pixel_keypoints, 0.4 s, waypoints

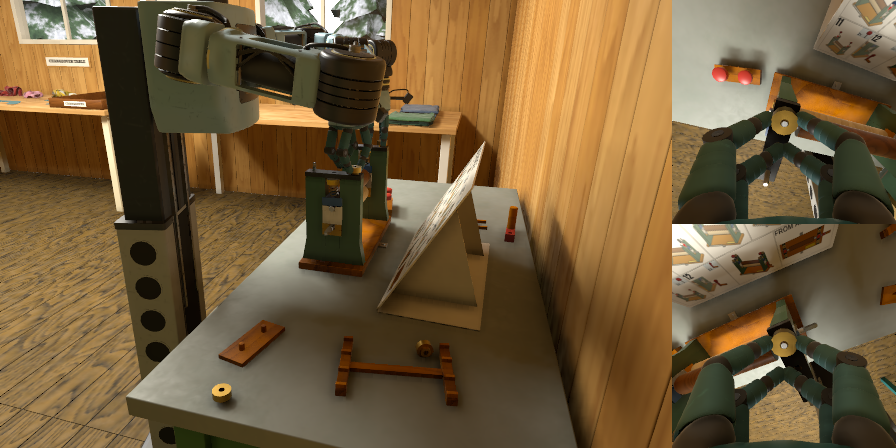R 26 -126 1001, -1 93 36, -63 27 -73, 19, tips 19 -17 130, 19 18 130, -19 5 126, -19 -5 126. L 107 -223 1261, -1 93 36, -2 36 -93, 20, tips 19 19 130, 19 -18 131, -19 -6 127, -19 4 126. Base. Camera 481, 1 -93 -36

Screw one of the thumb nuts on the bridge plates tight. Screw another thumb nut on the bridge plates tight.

R519324506523409491512409521t500525488i500461476m500475482r500525483 L542305511537374520543373501t499475489i500536479m500521486r500479486 B500500500
